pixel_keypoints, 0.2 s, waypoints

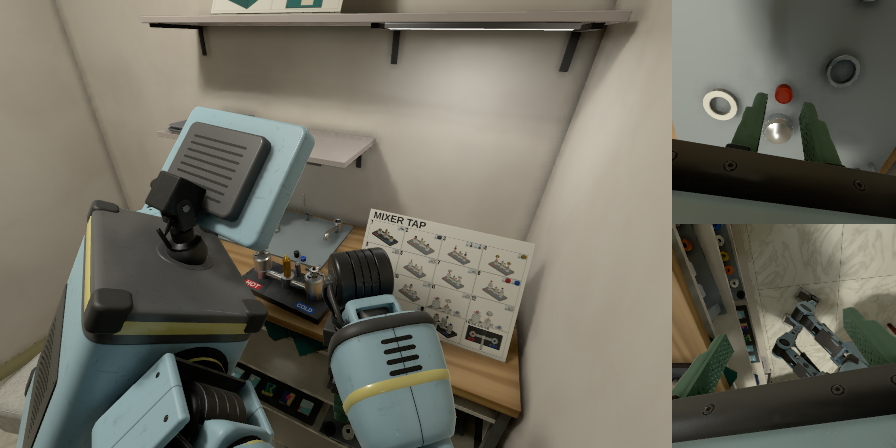R 27 247 508, -2 86 51, -30 48 -83, 110. L -289 -24 1277, -1 86 51, 49 -43 75, 33. Base. Camera 687, 1 -86 -51

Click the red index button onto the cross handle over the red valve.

R519649500 L425452503432489503424497503 B500500500
